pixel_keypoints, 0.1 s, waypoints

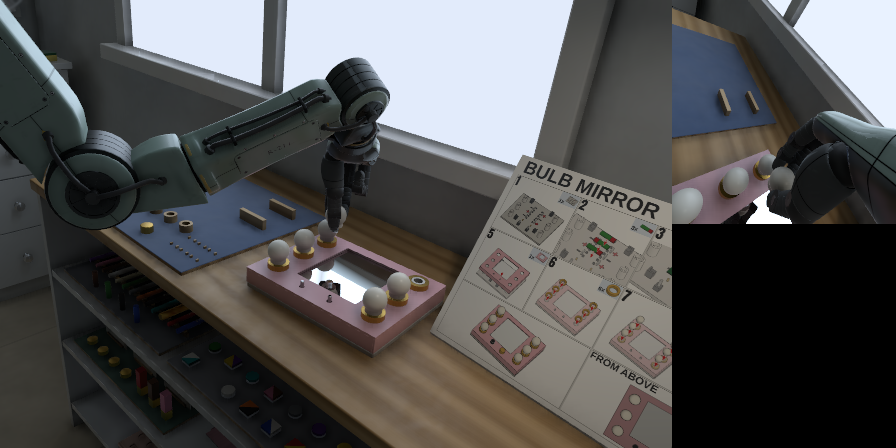R 0 -18 933, -9 90 42, 11 -41 90, 25, tips 20 32 149, 31 76 150, 8 77 150, -13 52 68. Base. Camera 498, 9 -90 -43

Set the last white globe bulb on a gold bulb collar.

R548399463538510471538498459t501514496i499492498m500494498r500500500 B500500500
